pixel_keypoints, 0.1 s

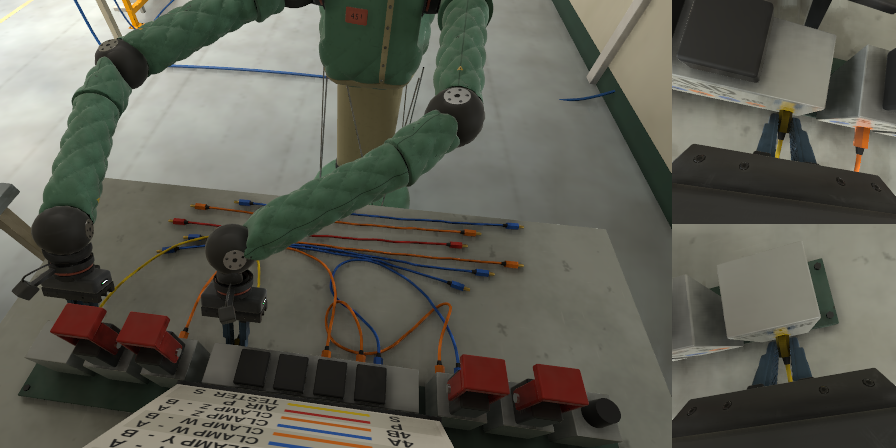R -502 201 728, -7 91 41, -99 -11 7, 17. L -195 233 708, -7 91 40, -99 -10 7, 17. Base. Camera 764, 1 -59 -81

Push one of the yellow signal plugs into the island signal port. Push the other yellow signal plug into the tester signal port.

R240570500258647501249644499 L398598500396673499406674501
